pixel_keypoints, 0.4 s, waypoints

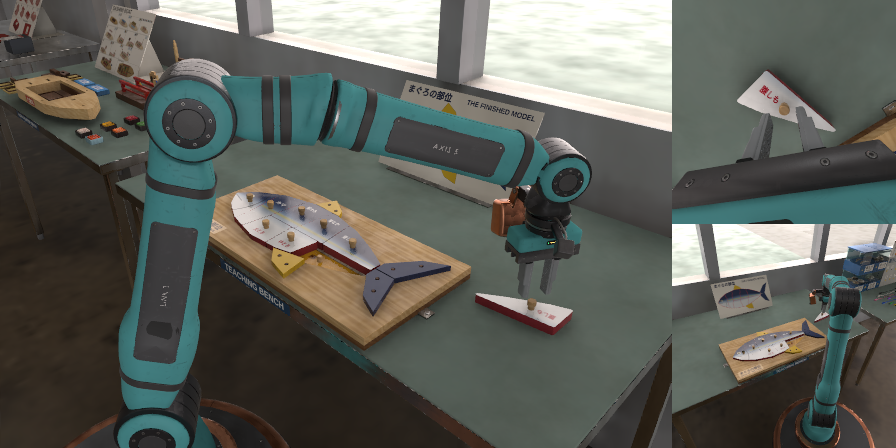R 347 111 996, 3 87 49, -97 13 -18, 32. Base. Camera 663, -3 -87 -49

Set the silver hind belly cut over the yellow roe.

R704529516 B500500500
